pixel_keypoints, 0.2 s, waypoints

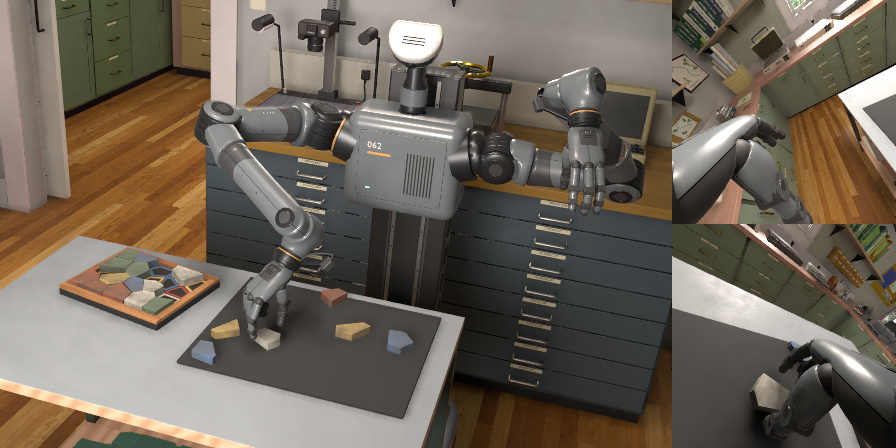R -150 218 1744, -8 91 41, -76 21 -61, 41, tips 17 7 124, 27 85 125, 6 44 75, -13 41 66. L 469 -56 1622, -6 90 42, 1 -42 91, 96, tips 17 13 122, 29 -106 123, 6 -107 125, -18 -107 121. Base. Camera 990, 6 -90 -42

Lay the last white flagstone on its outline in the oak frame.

R431583503439651501419662504t500504500i500496500m500500499r500500499 L744371500 B500500500
